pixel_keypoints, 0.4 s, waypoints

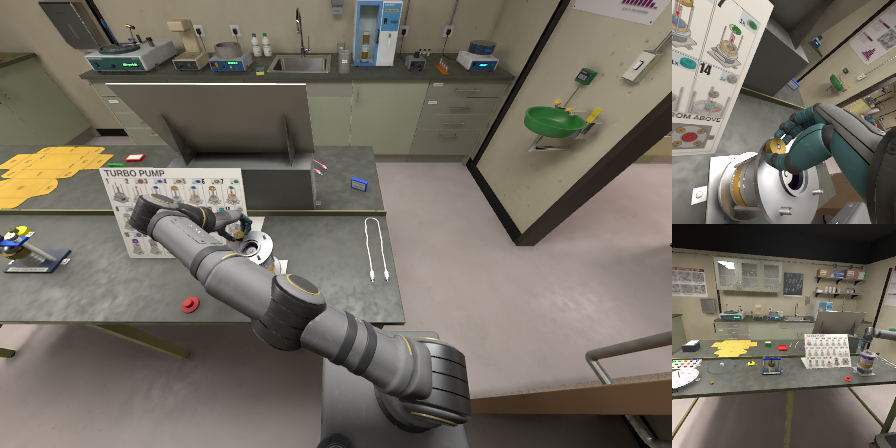R -268 28 616, 2 61 79, 67 -60 44, 21, tips 12 22 104, 20 55 105, 5 56 105. Base. Head 0 50. Camera 688, 0 -64 -77

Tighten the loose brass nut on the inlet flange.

R384470501395523498411506503t500499500i500501500m500501500 B500500500
